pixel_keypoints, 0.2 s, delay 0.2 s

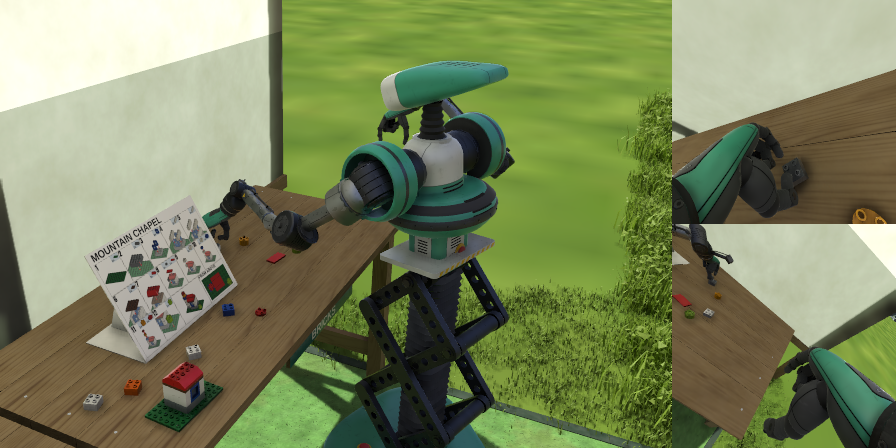R 197 -293 2264, -3 90 43, -93 -18 32, 49, tips 15 3 124, 15 91 125, 7 44 74, -10 40 66, -22 39 59. L -398 55 2133, -3 86 52, 100 3 1, 13, tips 17 -27 107, 17 -67 107, 6 -44 74, -10 -40 66, -21 -39 60. Base. Camera 1798, 3 -90 -43

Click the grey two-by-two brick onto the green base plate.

R558322500566375499545371501t500500500i500500500m500500500r500500500l500500500 L375486504382533505375532505t500499500i500501500m500500500l499500500 B500500500
